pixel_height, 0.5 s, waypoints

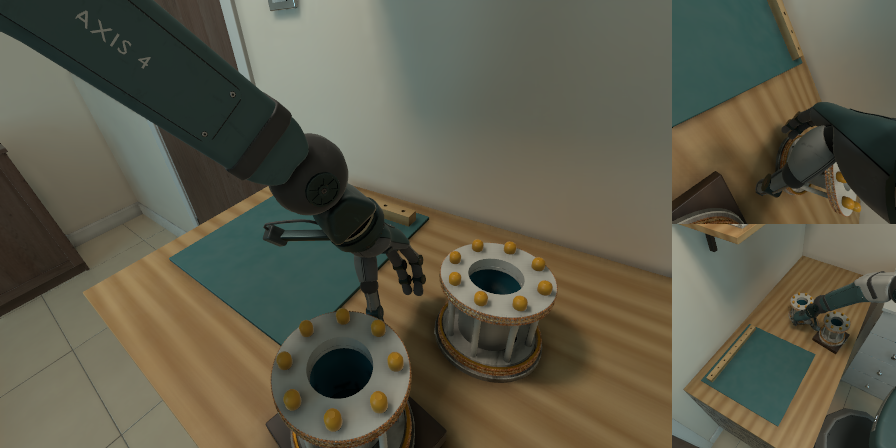R 36 361 320, 14 93 -34, 56 21 80, 80, tips 15 0 125, 21 94 126, 4 94 125. Base. Camera 425, -7 57 82, 99 13 0

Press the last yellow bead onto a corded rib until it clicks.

R392237189519538503499t500500500i500500500m501501500 B500500500
